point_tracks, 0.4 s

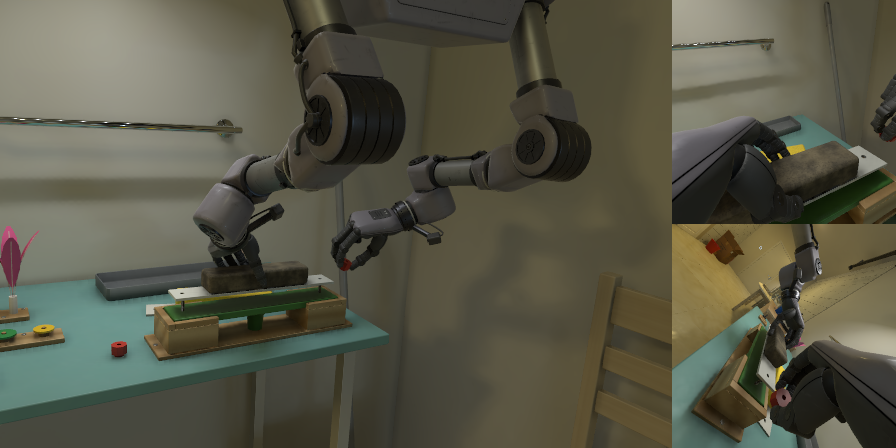R 23 79 1151, -53 78 33, -80 -33 -51, 18, tips 15 30 124, 22 64 125, 5 63 125, -12 43 56, -28 40 50. L -150 90 1045, 30 78 55, 46 39 -80, 46, tips 14 -15 124, 23 -77 125, 5 -75 125, -13 -73 121, -33 -72 109. Base. Camera 431, 7 -98 -20
0: (378.3, 215.7, 1.112)
1: (353.1, 263.9, 1.160)
2: (338.8, 258.6, 1.141)
3: (0.015, 0.030, 0.124)
4: (0.022, 0.064, 0.125)
5: (0.005, 0.063, 0.125)
6: (-0.012, 0.043, 0.056)
7: (-0.028, 0.040, 0.050)
10: (229.6, 220.9, 0.978)
11: (261.4, 279.0, 1.018)
12: (249.4, 262.7, 1.071)
13: (0.014, -0.015, 0.124)
14: (0.023, -0.077, 0.125)
15: (0.005, -0.075, 0.125)
16: (-0.013, -0.073, 0.121)
17: (-0.033, -0.072, 0.109)
base: (0.000, 0.000, 0.000)

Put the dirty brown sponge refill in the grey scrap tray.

0: (378.2, 215.7, 1.112)
1: (350.3, 262.8, 1.157)
2: (341.7, 259.6, 1.145)
3: (0.017, 0.048, 0.119)
4: (0.021, 0.053, 0.122)
5: (0.005, 0.056, 0.123)
6: (-0.012, 0.044, 0.055)
7: (-0.027, 0.040, 0.051)
10: (229.9, 212.0, 0.975)
11: (260.1, 268.4, 1.022)
12: (251.2, 256.7, 1.061)
13: (0.016, -0.033, 0.121)
14: (0.022, -0.064, 0.124)
15: (0.005, -0.070, 0.124)
16: (-0.013, -0.072, 0.121)
17: (-0.033, -0.070, 0.109)
